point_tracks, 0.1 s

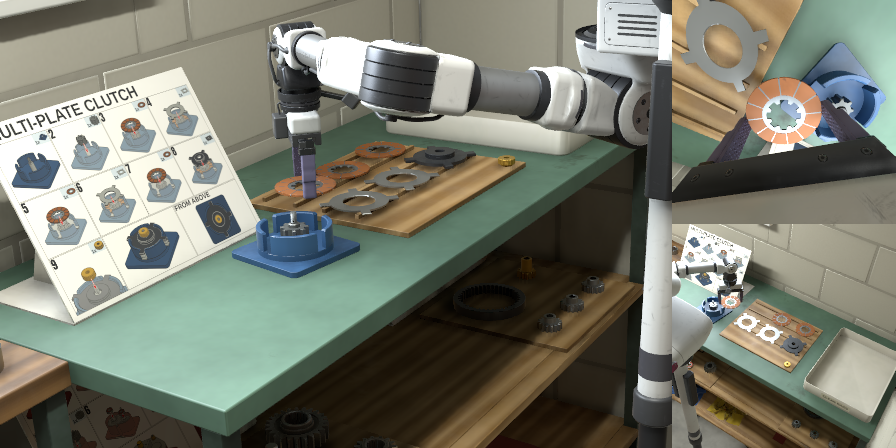R -51 -71 1819, 5 94 35, 17 34 -93, 98. Base. Camera 649, -6 -94 -35
0: (299.4, 107.4, 1.777)
1: (298.7, 168.4, 1.874)
2: (309.1, 190.5, 1.764)
base: (0.000, 0.000, 0.000)

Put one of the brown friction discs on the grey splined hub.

0: (293.5, 115.3, 1.729)
1: (292.6, 179.1, 1.820)
2: (305.6, 199.5, 1.720)
